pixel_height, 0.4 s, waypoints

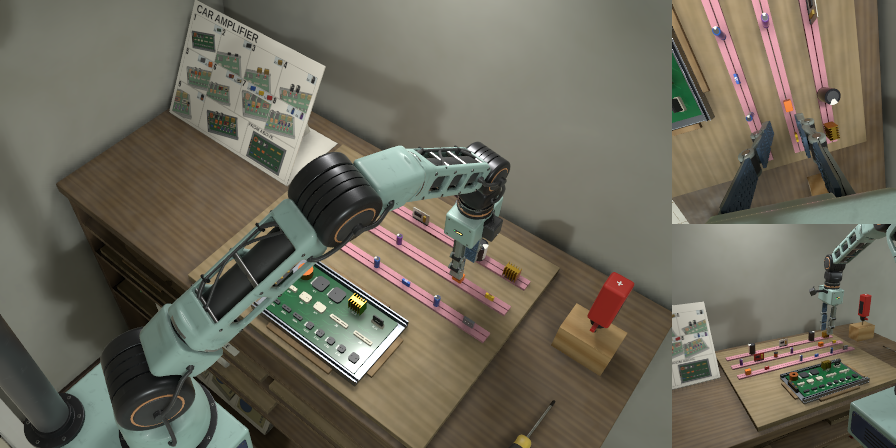R 248 1050 780, 5 100 7, 64 -9 77, 38. Base. Camera 1170, 0 77 64, 100 0 0

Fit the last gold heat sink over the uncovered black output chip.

R514256092505500495500 B500500500
